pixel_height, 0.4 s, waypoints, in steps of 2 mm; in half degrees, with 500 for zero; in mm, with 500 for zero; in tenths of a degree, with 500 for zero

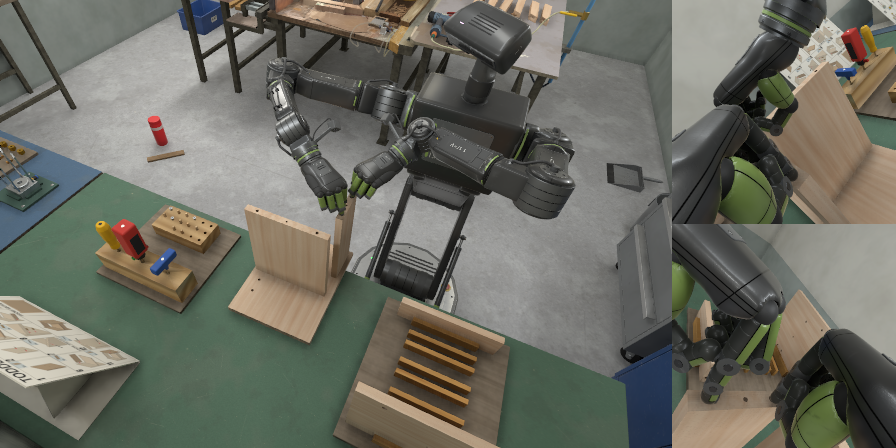R 47 680 603, 26 93 -26, 53 -36 -77, 0, tips 21 44 80, 17 48 125, 6 43 75, -10 40 66, -23 38 59. L 83 682 662, -36 92 -13, 74 37 56, 0, tips 21 -44 80, 17 -46 124, 6 -43 74, -10 -40 66, -22 -39 59. Base. Camera 1778, 4 77 64, 100 -6 0

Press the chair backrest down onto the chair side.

R339212543502500501500t500500500i500496498m500500501r500500500l500500501 L353197540501500498500t501500500i499496501m500500500r500500501l500500500 B500500500
